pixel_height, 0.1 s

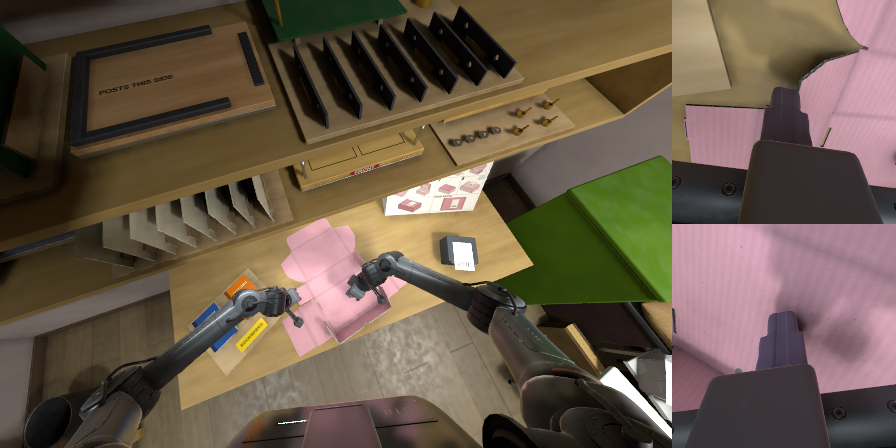R 55 956 66, -36 90 -24, 46 39 80, 0. L -165 919 39, 11 99 8, 83 -14 53, 0. Base. Head -5 69. Camera 973, 0 93 36, 100 0 0

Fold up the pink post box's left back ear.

R349293009501501500501 L299295070502500497501 B500500500
